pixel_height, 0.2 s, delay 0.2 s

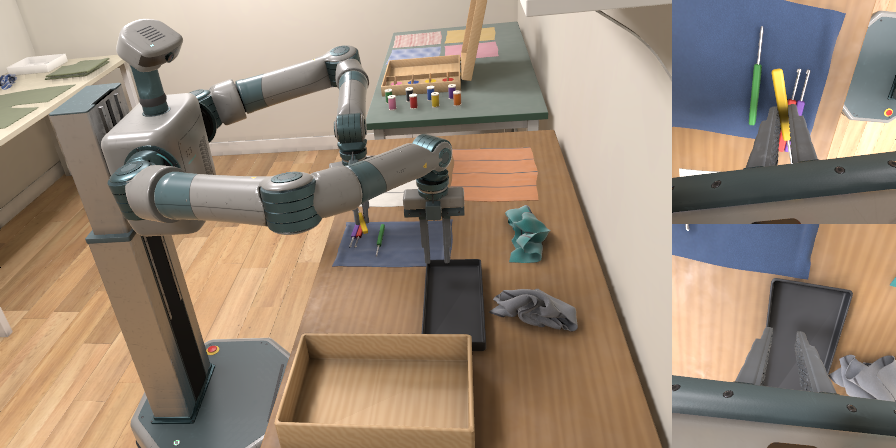R 127 811 1206, 0 100 0, 99 0 -16, 32. L -40 836 1462, 0 100 0, -99 0 -14, 13. Base. Camera 895, -7 50 86, 99 13 0

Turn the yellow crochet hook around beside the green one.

R436255084500500500500 L369217062500409500495 B500500500
